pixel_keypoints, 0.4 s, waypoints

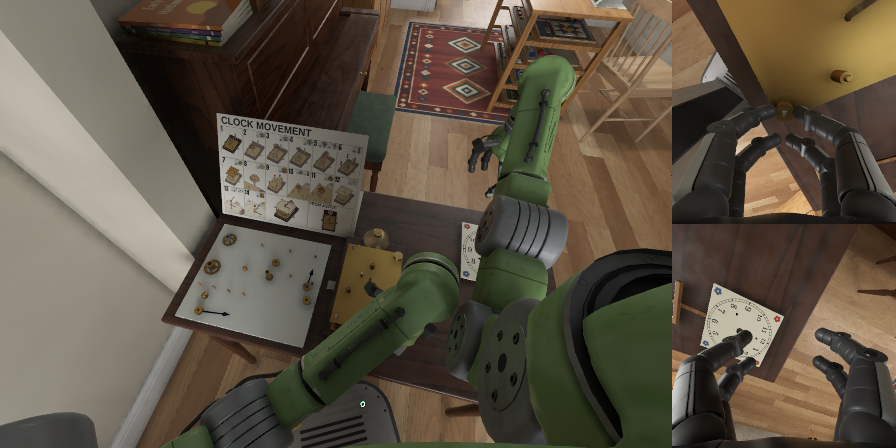R 382 -113 738, 0 57 82, -21 -80 55, 69, tips 18 -43 146, 18 43 147, -18 43 147, -18 -43 147. L 127 229 614, 0 57 82, 63 -64 44, 16, tips 19 16 146, 18 -16 146, -18 -10 144, -18 9 144. Base. Camera 749, 0 -57 -82

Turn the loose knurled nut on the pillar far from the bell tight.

R673375501657449504642416498i500500500m500500500r500500500 L564640493557665481548665508t500490496i500514494m500507498r500493497 B500500500
